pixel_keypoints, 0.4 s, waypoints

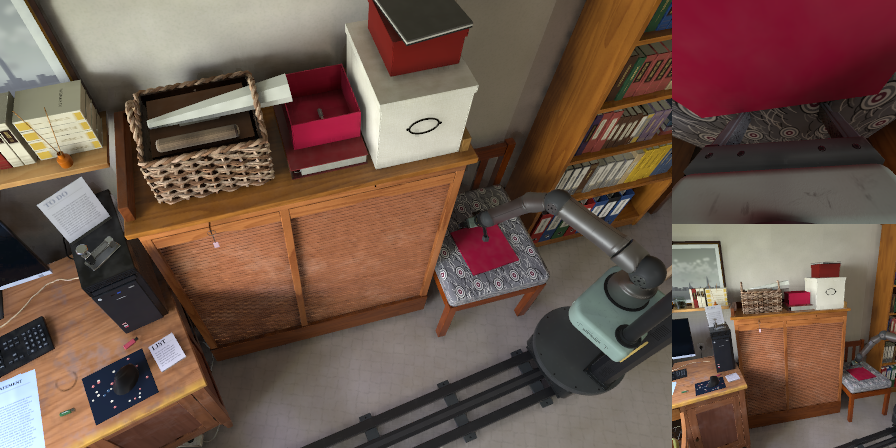R 647 -6 2510, -11 9 99, -97 22 -13, 100. Base. Camera 2602, -2 -54 -84

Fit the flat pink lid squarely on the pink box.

R648513483651512484627520484 B500500500
